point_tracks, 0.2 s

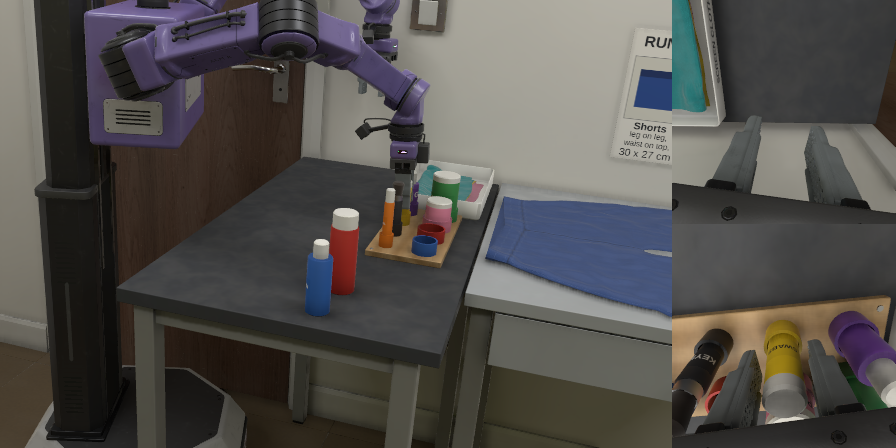R 136 -50 1487, 1 94 33, 20 -33 92, 42. L 87 -321 1785, -6 94 34, -89 -21 40, 40. Base. Camera 517, 7 -94 -34
0: (404.8, 138.9, 1.447)
1: (401.4, 202.6, 1.458)
2: (405.1, 193.3, 1.516)
10: (375.5, 37.5, 1.744)
11: (360.0, 87.1, 1.797)
12: (382.9, 90.5, 1.773)
base: (0.000, 0.000, 0.000)

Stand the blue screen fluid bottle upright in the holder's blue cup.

0: (404.8, 138.8, 1.447)
1: (401.3, 202.6, 1.458)
2: (405.0, 193.3, 1.516)
10: (375.4, 37.4, 1.744)
11: (359.9, 87.0, 1.797)
12: (382.8, 90.4, 1.773)
